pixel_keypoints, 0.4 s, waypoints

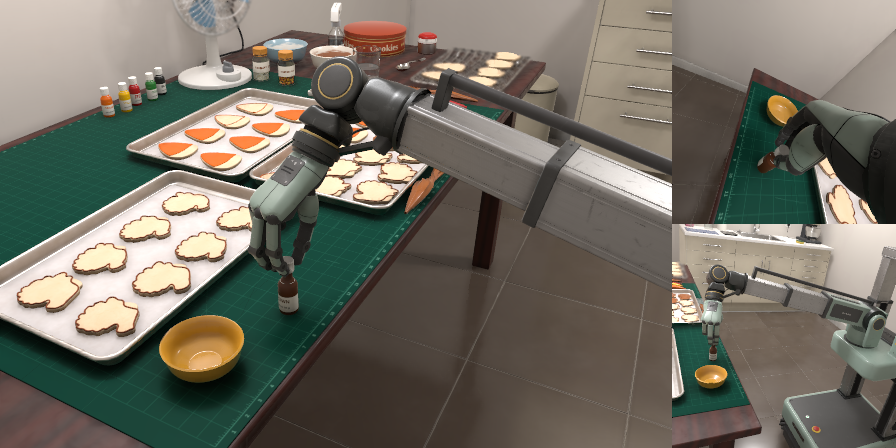R -63 48 795, -1 88 48, -74 32 -59, 13, tips 15 34 124, 24 61 125, 6 63 125, -10 41 60. Camera 535, 0 -86 -51

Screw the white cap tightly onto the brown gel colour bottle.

R449435505457554500446561509t500504499i500499500m500497499r500500501
